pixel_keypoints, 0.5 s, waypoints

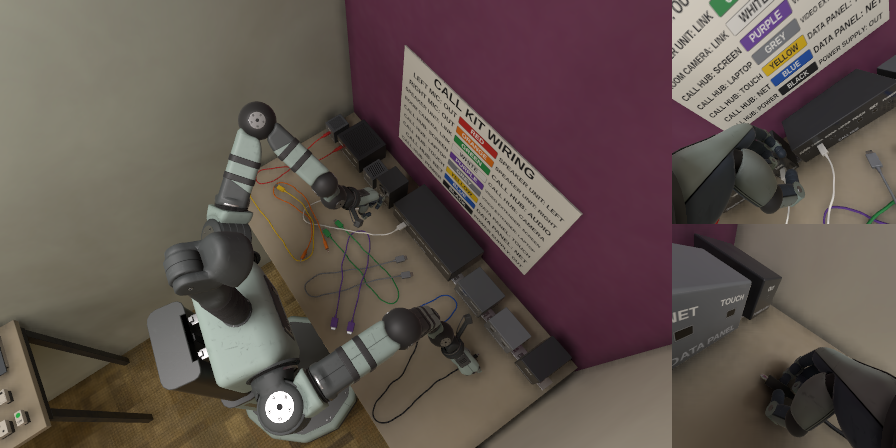R 408 411 1333, 36 23 90, 49 78 -39, 2, tips 15 28 90, 16 47 91, 6 37 58, -8 34 52. L 113 -36 1337, 23 53 81, -73 65 -22, 10, tips 14 -23 91, 15 -55 92, 6 -37 62, -9 -34 55. Base. Camera 1411, -9 -42 -91

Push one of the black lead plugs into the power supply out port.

R632705480634699480637705483t501507497i501493496m500500496r500501497 L529445499533485500539478498t500500500i500500500m500500499r500500500 B500500499
